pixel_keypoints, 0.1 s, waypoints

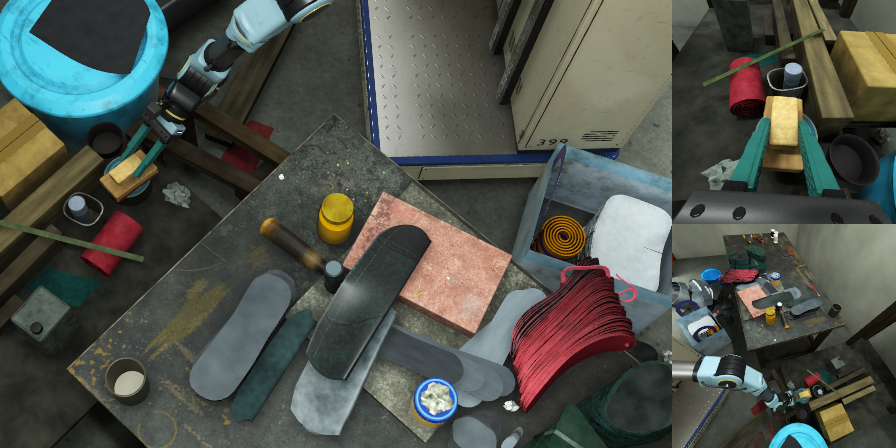R -427 -125 2022, -62 72 32, -68 -69 24, 34. Camera 1938, 6 -38 -92

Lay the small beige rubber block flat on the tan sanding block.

R329347503308429501287394503
